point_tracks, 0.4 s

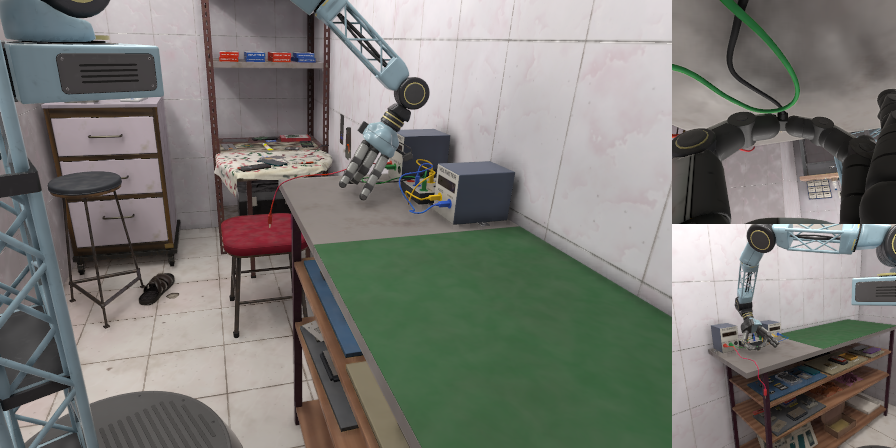R 46 -118 1268, -54 81 22, 0 27 -96, 5, tips 0 -16 157, 30 106 171, 0 12 160, -30 102 173. Camera 1242, 2 -93 -37
0: (376.3, 143.1, 1.242)
1: (351.4, 179.4, 1.280)
2: (351.8, 181.0, 1.256)
3: (0.000, -0.016, 0.157)
4: (0.030, 0.106, 0.171)
5: (0.000, 0.012, 0.160)
6: (-0.030, 0.102, 0.173)

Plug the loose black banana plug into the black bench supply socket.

0: (374.0, 136.6, 1.235)
1: (349.0, 173.3, 1.271)
2: (349.3, 174.5, 1.252)
3: (0.000, -0.011, 0.155)
4: (0.030, 0.099, 0.175)
5: (0.000, 0.001, 0.154)
6: (-0.030, 0.096, 0.176)
